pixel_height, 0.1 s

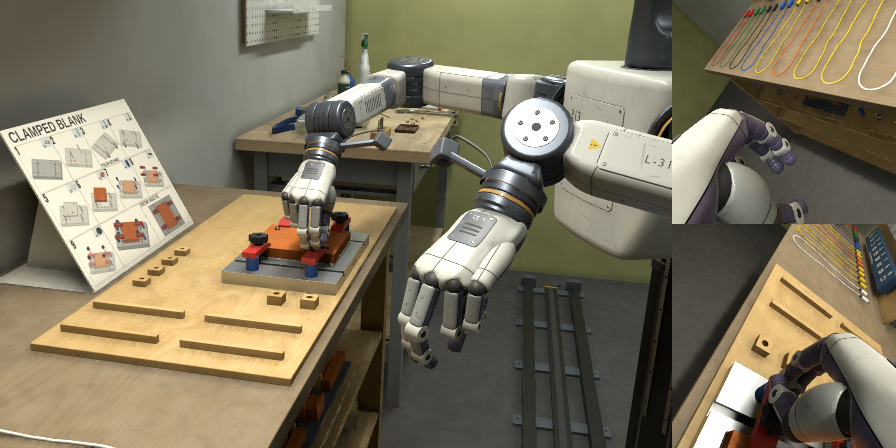R -24 409 1256, -1 100 -3, -31 -4 -95, 0, tips 31 61 109, 22 58 122, 6 59 123, -10 43 56, -22 42 51. L 110 330 699, -4 100 -1, 73 3 69, 32, tips 15 -23 124, 23 -70 126, 6 -70 125, -10 -40 66, -22 -39 59. Base. Camera 494, 1 29 96, 100 -3 0

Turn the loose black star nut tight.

R315240086500501500500t489501503i499487496m499486494r500500500l500500500 L440340166500500500499t500500500m500500500r500500500l500500499 B500500500
